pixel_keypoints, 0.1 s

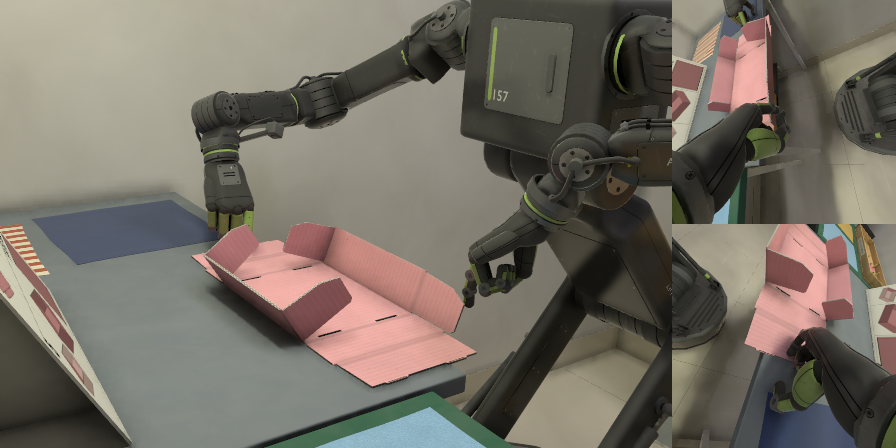R -170 32 1302, -9 90 43, 36 43 -82, 28, tips 16 17 107, 16 76 108, 6 44 75, -10 40 66, -21 39 59. L 219 107 964, 11 97 21, 82 3 -57, 0, tips 33 -78 94, 29 -109 121, 5 -40 64, -10 -37 58, -22 -38 55. Base. Camera 438, 3 -95 -31

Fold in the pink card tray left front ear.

R404436502397520504405542501t500500500i499505503m500500500r500500500l500500499 L663486498677625498662623498t500499500i500500500m500500500r500500500l501500500 B500500500
